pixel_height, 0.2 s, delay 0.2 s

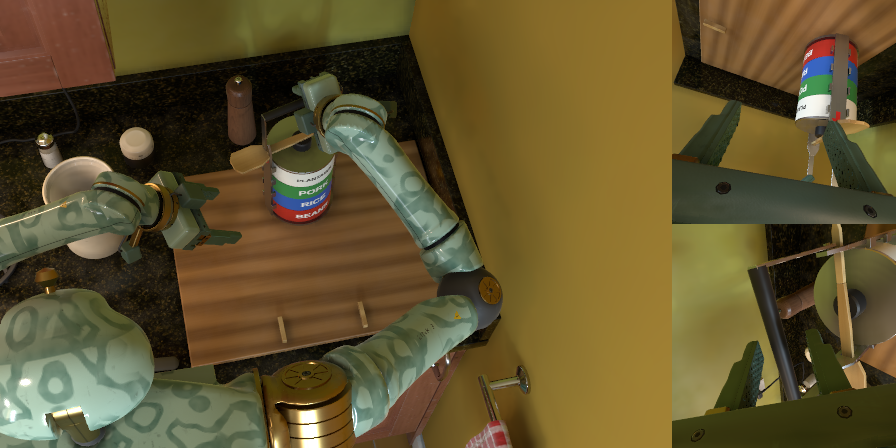R 13 1172 834, -34 68 65, 32 73 -60, 40. L -113 1228 658, 62 71 32, -45 0 89, 75. Base. Camera 1489, 5 88 47, 100 -5 0

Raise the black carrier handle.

R305103319500500500500 L220214261 B500500500
